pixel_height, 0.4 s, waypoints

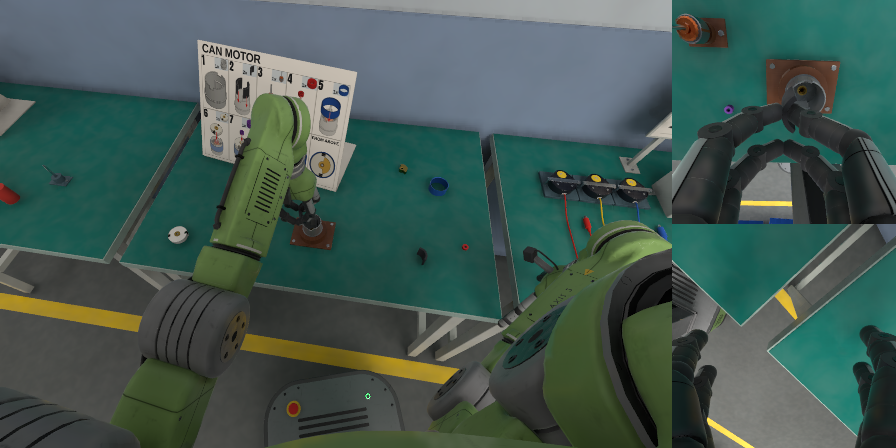R 409 644 198, -1 100 2, 75 -1 66, 126, tips 18 -74 147, 18 74 147, -18 74 147, -18 -74 147. L -86 577 385, 0 100 0, 99 0 -15, 0, tips 18 8 147, 18 -8 147, -18 -6 146, -18 6 146. Base. Camera 687, 0 85 53, 100 0 0

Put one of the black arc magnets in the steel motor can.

R530305043500500500500 L301216102501499506500t500494497i500507497m500506497r500494497 B500500500
